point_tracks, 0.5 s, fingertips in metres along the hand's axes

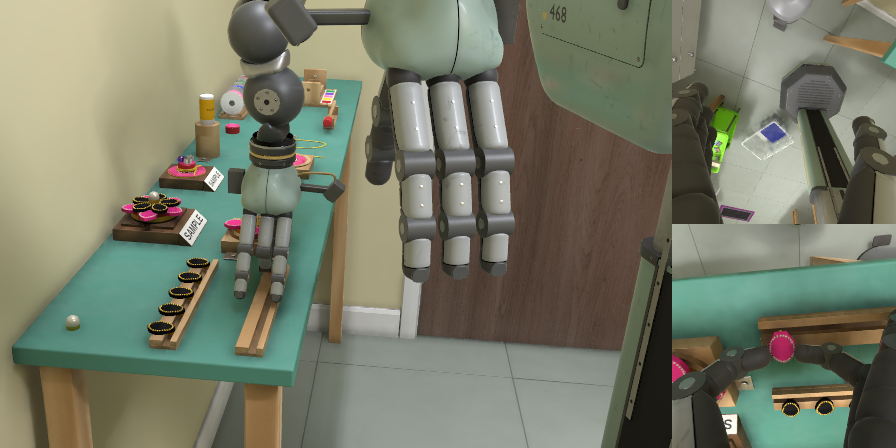R -89 54 1060, -5 92 39, -9 39 -92, 19, tips 0 -20 129, 23 93 137, 0 16 130, -23 93 137. L 49 -14 495, -4 92 39, -24 -39 89, 126, tips 0 76 145, 23 -74 147, 0 -74 147, -23 -74 147. Base. Camera 488, 4 -92 -39
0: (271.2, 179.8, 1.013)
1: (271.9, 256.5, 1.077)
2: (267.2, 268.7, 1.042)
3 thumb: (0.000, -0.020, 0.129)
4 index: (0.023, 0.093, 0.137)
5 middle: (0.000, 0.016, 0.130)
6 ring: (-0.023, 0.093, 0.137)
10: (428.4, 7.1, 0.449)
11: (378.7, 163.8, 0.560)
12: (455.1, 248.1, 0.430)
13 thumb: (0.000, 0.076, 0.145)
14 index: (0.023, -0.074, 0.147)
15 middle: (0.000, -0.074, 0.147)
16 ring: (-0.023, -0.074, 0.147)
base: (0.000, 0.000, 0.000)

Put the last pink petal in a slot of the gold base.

0: (259.9, 124.1, 1.055)
1: (262.3, 202.9, 1.113)
2: (251.7, 207.6, 1.095)
3 thumb: (0.000, -0.018, 0.127)
5 middle: (0.000, 0.012, 0.129)
6 ring: (-0.023, 0.094, 0.136)
10: (429.2, 6.8, 0.449)
11: (379.4, 163.5, 0.560)
12: (456.0, 247.8, 0.430)
